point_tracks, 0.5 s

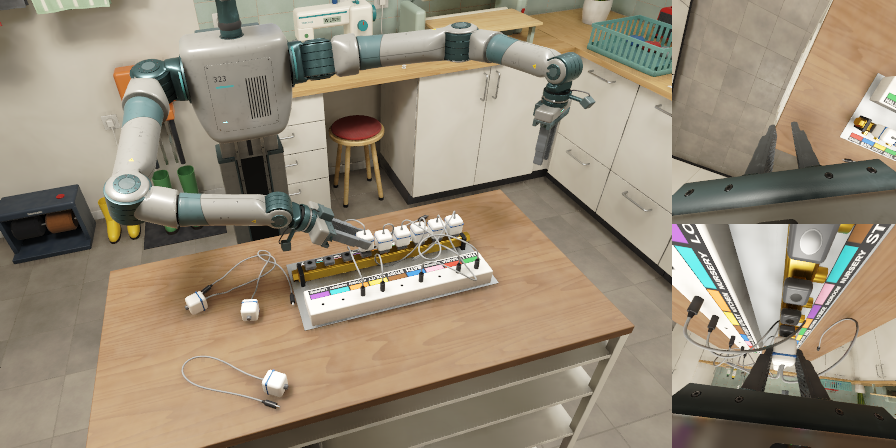R 71 40 1304, 82 28 50, -26 -59 77, 39. L 587 -190 1393, 4 79 62, -67 48 -56, 28. Base. Camera 949, -5 -79 -62
0: (324.3, 225.2, 1.244)
1: (365.0, 244.6, 1.281)
2: (358.3, 231.2, 1.326)
10: (549.8, 117.9, 1.319)
11: (536.6, 159.9, 1.379)
12: (543.8, 153.1, 1.406)
base: (0.000, 0.000, 0.000)

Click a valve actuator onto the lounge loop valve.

0: (325.2, 229.9, 1.256)
1: (364.3, 248.3, 1.298)
2: (358.8, 237.0, 1.336)
10: (549.7, 117.8, 1.319)
11: (536.5, 159.8, 1.379)
12: (543.8, 153.1, 1.406)
